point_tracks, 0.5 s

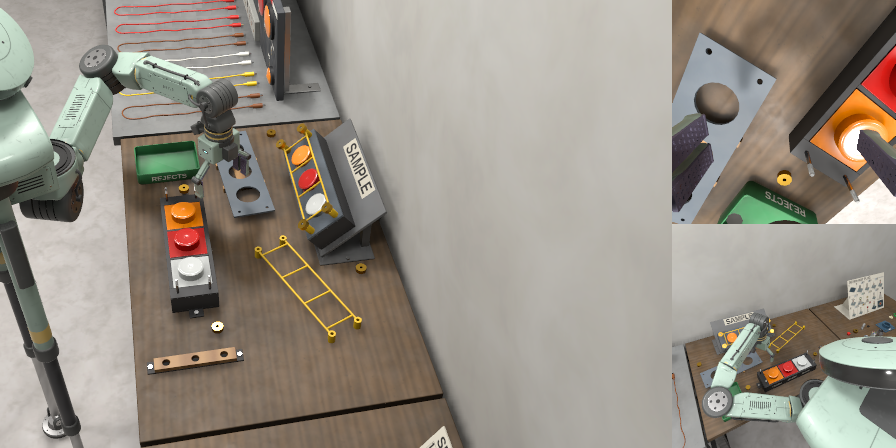R -276 -97 1959, -7 72 69, -66 48 -57, 120. Base. Camera 1423, 6 -72 -70
0: (218.1, 142.7, 1.876)
1: (241.0, 169.4, 1.999)
2: (197.6, 196.1, 1.918)
base: (0.000, 0.000, 0.000)

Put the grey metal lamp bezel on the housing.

0: (233.7, 116.7, 1.973)
1: (261.7, 150.7, 2.076)
2: (207.2, 159.7, 2.037)
